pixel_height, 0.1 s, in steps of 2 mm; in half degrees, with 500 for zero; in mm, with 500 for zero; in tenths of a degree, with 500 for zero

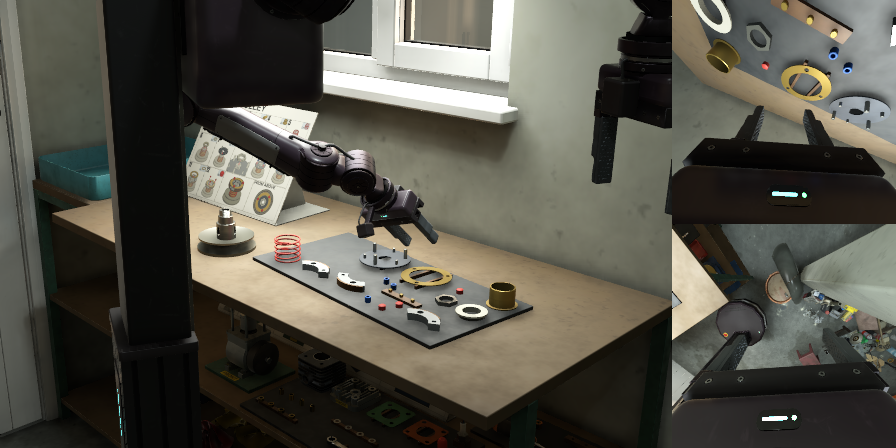R 316 239 856, 0 100 0, 33 0 -94, 110. L 165 549 1586, 60 72 34, -72 30 62, 57. Base. Camera 1466, 0 31 95, 100 0 0

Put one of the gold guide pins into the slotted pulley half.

R637185613500500500500 L418244456512524505500 B500500500
